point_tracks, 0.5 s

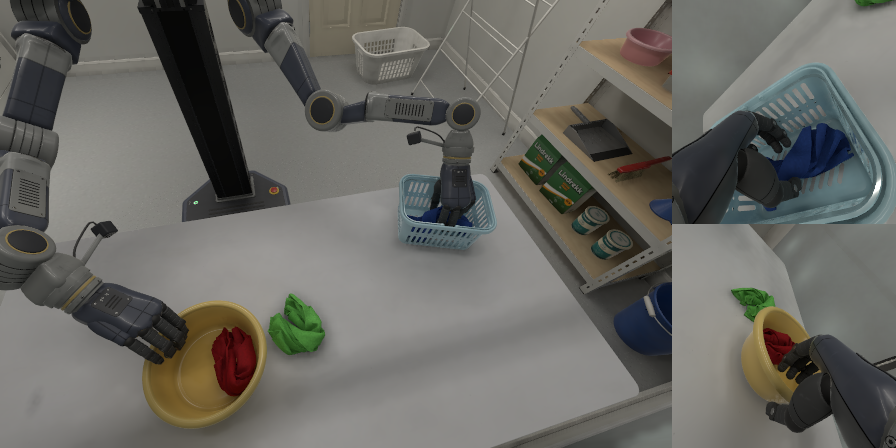R -300 196 531, 12 74 66, 97 6 -24, 41, tips 15 18 124, 21 75 126, 4 73 125, -12 72 122, -28 74 109. L 247 -19 742, -6 57 82, -7 -82 57, 41, tips 15 -19 124, 23 -75 125, 6 -75 125, -10 -40 66, -21 -39 60. Camera 633, 5 -57 -82
0: (125.0, 294.6, 0.452)
1: (150.2, 332.3, 0.538)
2: (179.0, 337.4, 0.523)
3: (0.015, 0.018, 0.124)
4: (0.021, 0.075, 0.126)
5: (0.004, 0.073, 0.125)
6: (-0.012, 0.072, 0.122)
7: (-0.028, 0.074, 0.109)
10: (454.6, 181.8, 0.643)
11: (432.5, 205.4, 0.759)
12: (439.0, 225.5, 0.724)
13: (0.015, -0.019, 0.124)
14: (0.023, -0.075, 0.125)
15: (0.006, -0.075, 0.125)
16: (-0.010, -0.040, 0.066)
17: (-0.021, -0.039, 0.060)

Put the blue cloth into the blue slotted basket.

0: (124.8, 294.5, 0.452)
1: (149.3, 332.1, 0.539)
2: (180.0, 337.6, 0.523)
3: (0.015, 0.016, 0.124)
4: (0.021, 0.076, 0.126)
5: (0.004, 0.077, 0.125)
6: (-0.012, 0.076, 0.122)
7: (-0.028, 0.079, 0.109)
10: (455.9, 179.0, 0.636)
11: (433.4, 203.3, 0.752)
12: (440.0, 223.4, 0.717)
